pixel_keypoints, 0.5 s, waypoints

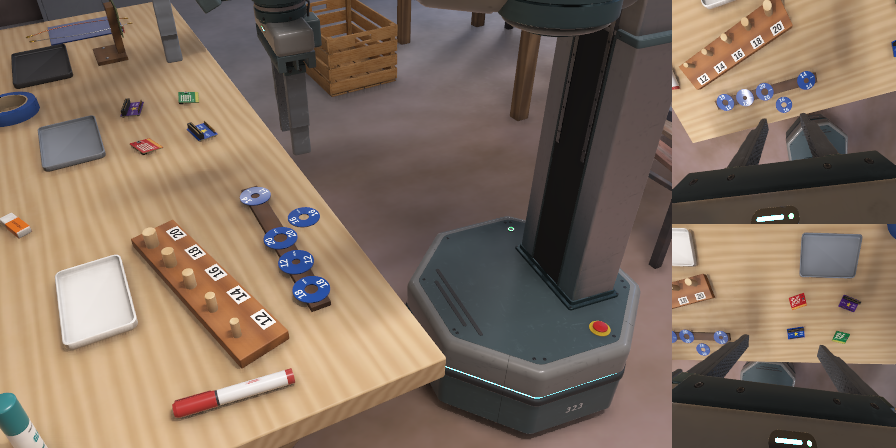R -276 -306 997, 6 79 62, -30 -58 76, 128. L -58 -127 842, 6 79 62, -30 -58 76, 60. Camera 1364, -5 -79 -61

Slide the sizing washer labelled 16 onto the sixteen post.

R316124500 L458355587459439577472481582
